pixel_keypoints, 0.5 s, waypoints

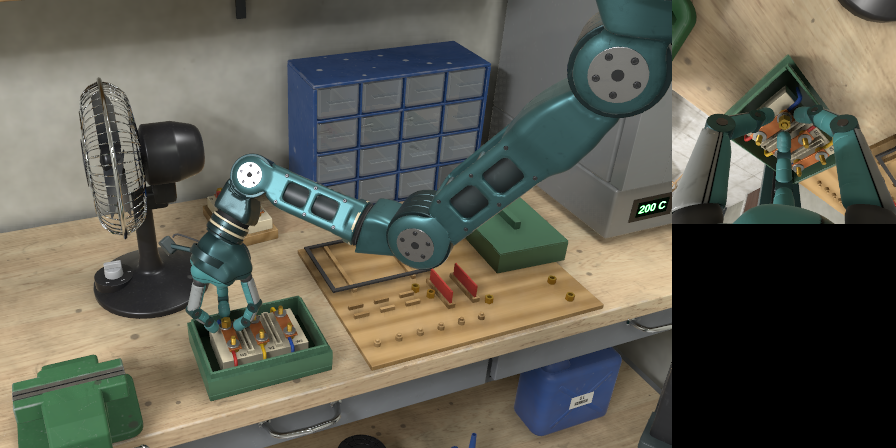R -177 151 1189, -2 85 53, 75 -33 57, 28, tips 0 -22 152, 20 11 152, -20 11 152. Base. Camera 833, 2 -85 -53

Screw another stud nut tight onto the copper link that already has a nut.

R394525489385627491410612488t500499500i498499499m501499499 B500500500
